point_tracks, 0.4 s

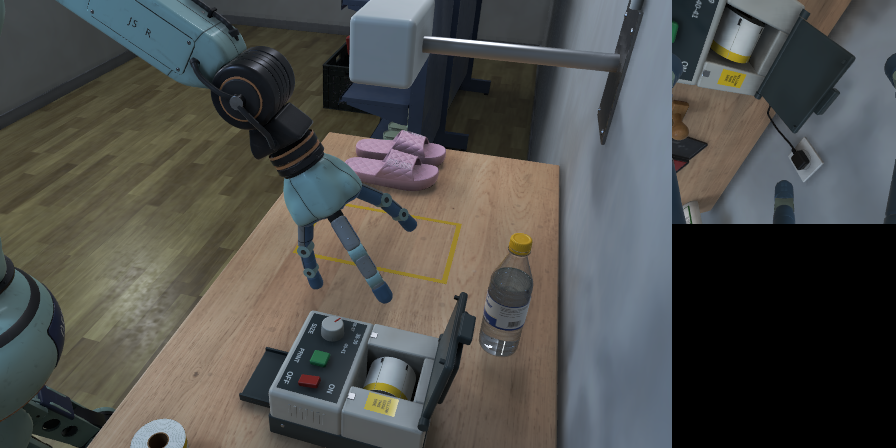R 39 49 715, 51 79 35, 81 -30 -51, 142, tips 0 -82 147, 71 41 147, -71 41 147. Camera 706, 0 -82 -57
0: (316.0, 183.9, 0.673)
1: (314.9, 278.3, 0.756)
2: (424.3, 244.0, 0.673)
3: (0.000, -0.082, 0.147)
4: (0.071, 0.041, 0.147)
5: (-0.071, 0.041, 0.147)

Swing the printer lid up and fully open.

done
